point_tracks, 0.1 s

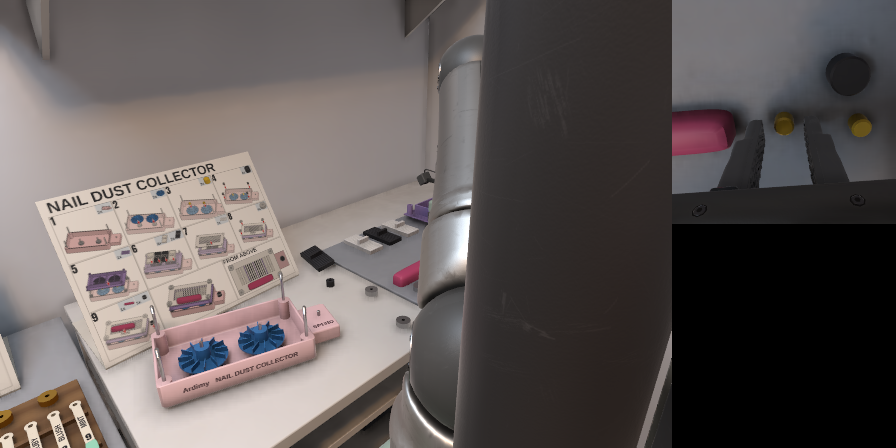R 263 51 1019, 5 92 39, 76 -29 59, 30. Base. Camera 492, -5 -92 -39
0: (451.4, 195.9, 0.972)
1: (442.0, 248.4, 1.004)
2: (455.0, 241.6, 1.034)
base: (0.000, 0.000, 0.000)

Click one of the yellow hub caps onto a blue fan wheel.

0: (451.1, 201.0, 0.977)
1: (441.8, 253.1, 1.009)
2: (454.8, 246.2, 1.038)
